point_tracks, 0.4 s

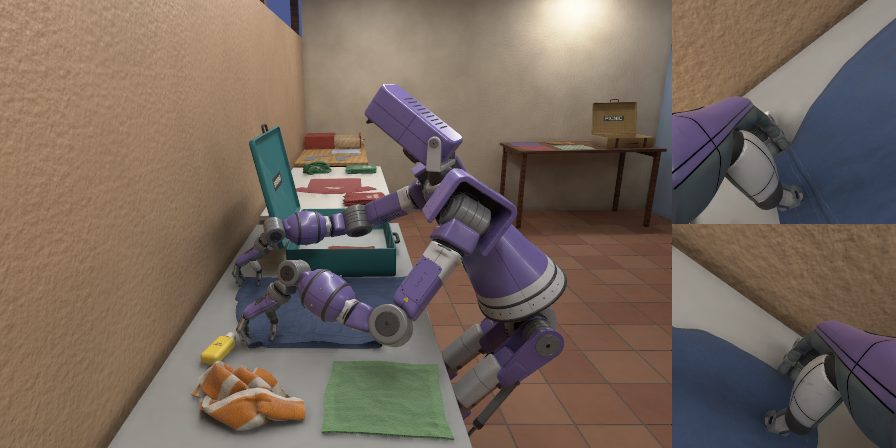R -307 206 1704, 4 93 36, -99 -2 15, 46, tips 15 16 124, 21 77 125, 4 77 125, -12 74 122. L -208 311 1332, 2 96 27, 100 -1 -4, 45, tips 14 -17 124, 21 -77 125, 4 -78 125, -12 -75 122. Base. Camera 683, -2 -96 -28
0: (244.3, 250.5, 1.661)
1: (256.8, 282.0, 1.699)
2: (238.8, 281.3, 1.709)
3: (0.015, 0.016, 0.124)
4: (0.021, 0.077, 0.125)
5: (0.004, 0.077, 0.125)
6: (-0.012, 0.074, 0.122)
10: (256.4, 296.0, 1.299)
11: (271.1, 336.2, 1.331)
12: (247.5, 336.3, 1.333)
13: (0.014, -0.017, 0.124)
14: (0.021, -0.077, 0.125)
15: (0.004, -0.078, 0.125)
16: (-0.012, -0.075, 0.122)
base: (0.000, 0.000, 0.000)

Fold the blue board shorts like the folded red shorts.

0: (244.4, 251.3, 1.662)
1: (250.6, 282.4, 1.703)
2: (245.2, 282.2, 1.706)
3: (0.018, 0.058, 0.112)
4: (0.021, 0.049, 0.120)
5: (0.004, 0.061, 0.122)
6: (-0.012, 0.065, 0.122)
10: (256.4, 296.6, 1.300)
11: (262.9, 336.7, 1.332)
12: (255.7, 336.7, 1.333)
13: (0.018, -0.058, 0.112)
14: (0.021, -0.053, 0.120)
15: (0.004, -0.060, 0.121)
16: (-0.012, -0.066, 0.122)
